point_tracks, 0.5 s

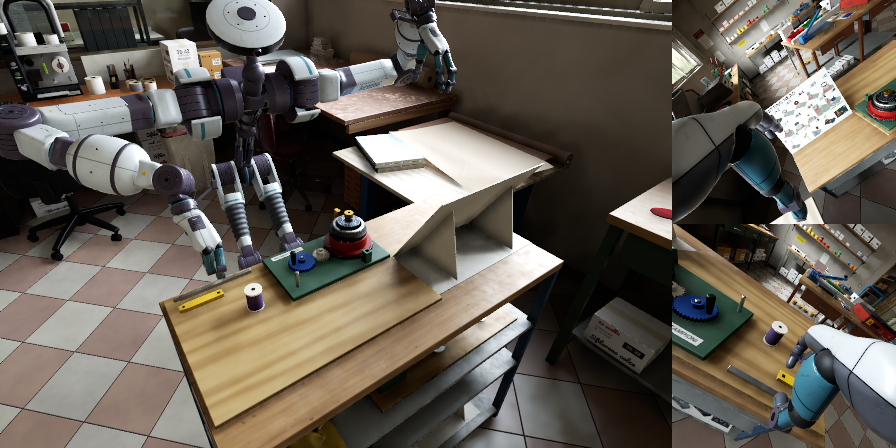R -324 123 1029, 3 85 53, 56 42 -71, 30, tips 24 23 135, 24 93 139, 9 54 93. L 305 -466 1265, 0 83 56, -49 -49 72, 119, tips 21 14 152, 30 -130 154, 6 -130 154. Base. Camera 746, 0 -83 -56
0: (204.2, 231.5, 0.966)
1: (210.3, 264.6, 1.047)
2: (216.7, 274.2, 1.011)
3: (0.024, 0.023, 0.135)
4: (0.024, 0.093, 0.139)
5: (0.009, 0.054, 0.093)
10: (433.6, 40.6, 1.197)
11: (414.7, 76.2, 1.315)
12: (443.0, 85.7, 1.214)
13: (0.021, 0.014, 0.152)
14: (0.030, -0.130, 0.154)
15: (0.006, -0.130, 0.154)
base: (0.000, 0.000, 0.000)

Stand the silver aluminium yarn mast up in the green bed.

0: (204.0, 231.9, 0.968)
1: (210.9, 266.2, 1.043)
2: (215.2, 272.8, 1.019)
3: (0.024, 0.033, 0.133)
4: (0.026, 0.080, 0.135)
10: (433.8, 40.7, 1.197)
11: (414.9, 76.2, 1.314)
12: (443.2, 85.7, 1.214)
